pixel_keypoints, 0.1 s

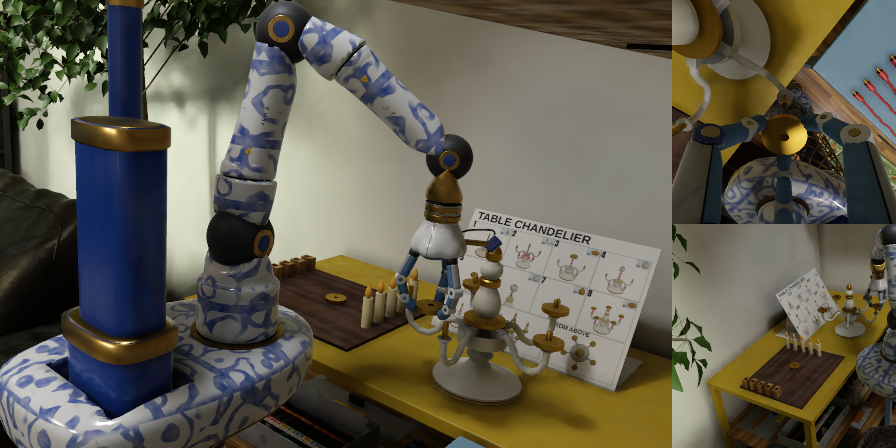R 162 137 1076, -8 97 25, -53 17 -83, 46, tips 0 -30 146, 27 15 146, -28 16 146. Base. Camera 582, 7 -97 -25

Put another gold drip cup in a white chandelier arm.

R610520500608616495596628506t500509497i488494496m513493496 B500500500
